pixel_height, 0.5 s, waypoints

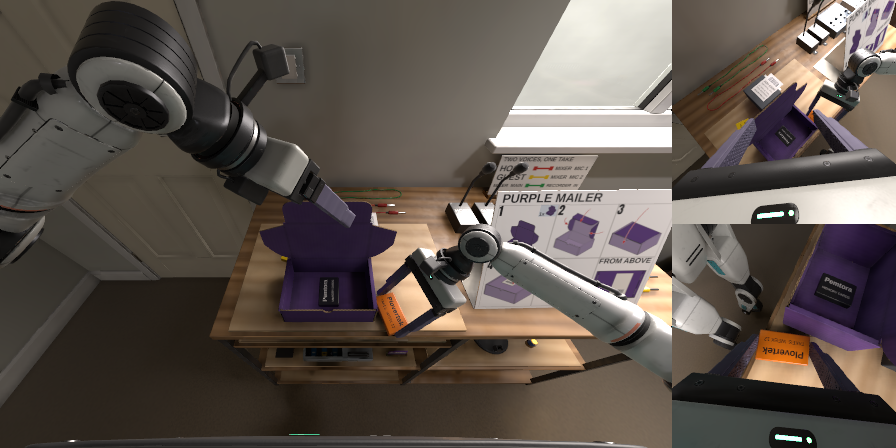R 136 543 217, -48 87 -13, -27 0 96, 94. L -29 258 282, 42 83 38, 78 -11 -61, 107. Base. Head 0 47. Camera 571, 0 73 68, 100 0 0

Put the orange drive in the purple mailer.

R399302071498511495490 L307185327511520497500 B500500500 E500500
